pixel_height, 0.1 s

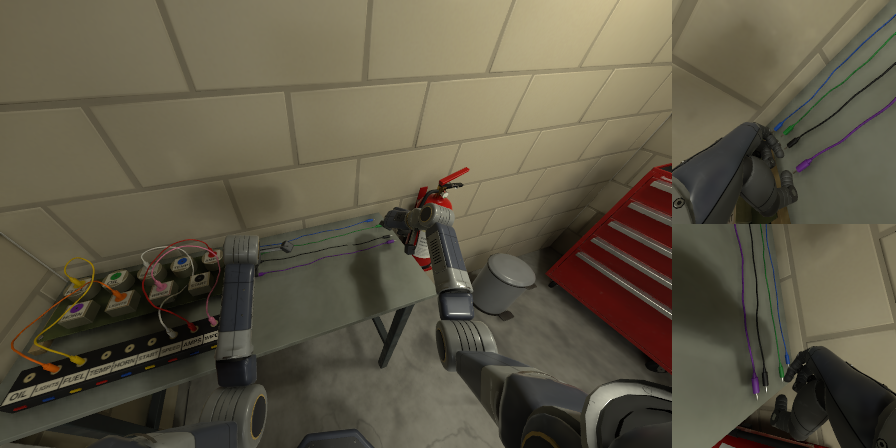R 216 564 601, 25 87 43, -84 -3 55, 10, tips 17 29 107, 17 65 108, 7 44 74, -10 40 66, -22 39 59. L -254 567 437, -15 99 -2, 30 3 -95, 10, tips 18 -29 106, 18 -65 108, 6 -43 74, -10 -40 66, -21 -39 59. Base. Camera 625, 0 66 75, 100 0 0

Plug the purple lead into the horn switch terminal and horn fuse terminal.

R393235036500500500499t500499499i500500500m500500500r500500500l500500500 L256272031500500500500t500500500i500500500m500500500r500500500l499500500 B500500500
